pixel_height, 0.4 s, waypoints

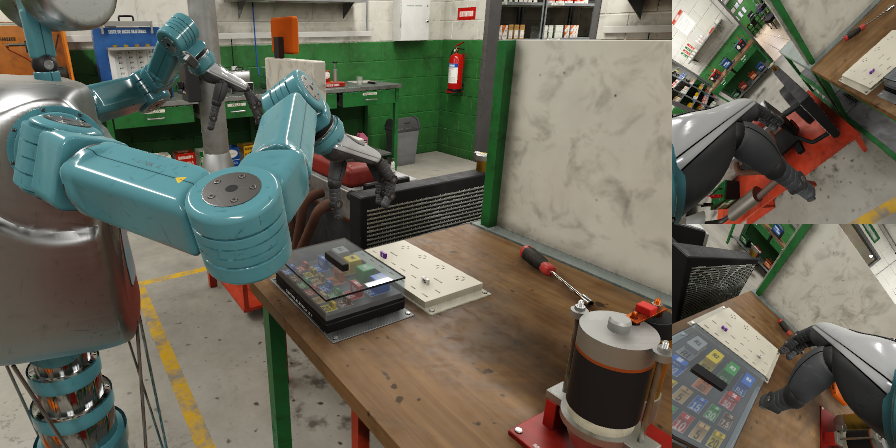R 38 273 800, 9 100 4, 88 -10 47, 70, tips 15 4 124, 24 89 125, 7 89 125. L -239 192 1179, 0 100 0, -87 0 -49, 96, tips 15 12 123, 21 -106 124, 4 -106 125. Base. Camera 480, -1 36 93, 100 2 0

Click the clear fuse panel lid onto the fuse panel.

done
